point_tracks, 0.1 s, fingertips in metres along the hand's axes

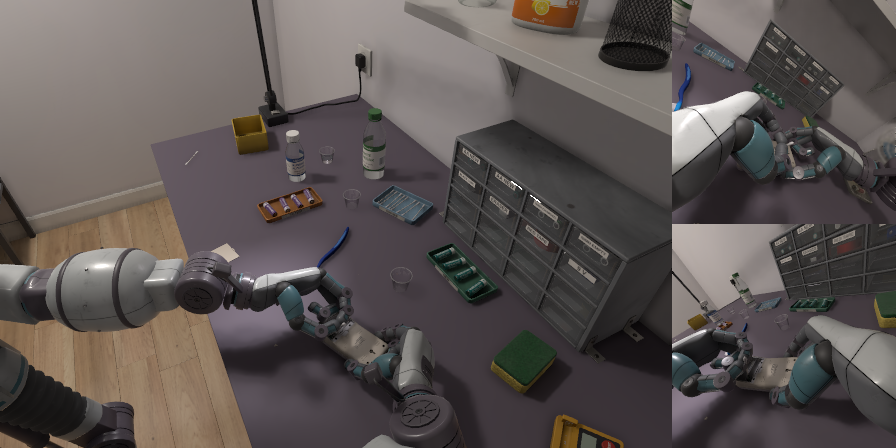R 58 221 793, -56 14 82, 67 -50 55, 37, tips 22 19 153, 22 96 155, 9 56 78. L 11 178 777, 71 67 -24, -66 50 -56, 0, tips 24 -49 133, 28 -64 135, 9 -54 84. Camera 703, -3 -76 -65
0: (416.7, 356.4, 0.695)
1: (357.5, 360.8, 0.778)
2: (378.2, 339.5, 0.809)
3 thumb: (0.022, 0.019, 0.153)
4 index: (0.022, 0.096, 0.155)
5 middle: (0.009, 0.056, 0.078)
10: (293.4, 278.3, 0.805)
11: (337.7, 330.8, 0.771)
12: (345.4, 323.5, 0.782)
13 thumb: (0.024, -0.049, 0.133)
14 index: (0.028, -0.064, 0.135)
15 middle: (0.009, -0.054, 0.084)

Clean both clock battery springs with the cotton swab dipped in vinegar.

0: (416.7, 356.5, 0.695)
1: (360.4, 357.8, 0.782)
2: (375.6, 342.3, 0.805)
3 thumb: (0.025, 0.053, 0.146)
4 index: (0.027, 0.062, 0.146)
10: (293.3, 279.5, 0.809)
11: (337.5, 331.9, 0.775)
12: (345.1, 324.5, 0.786)
13 thumb: (0.024, -0.051, 0.132)
14 index: (0.029, -0.060, 0.132)
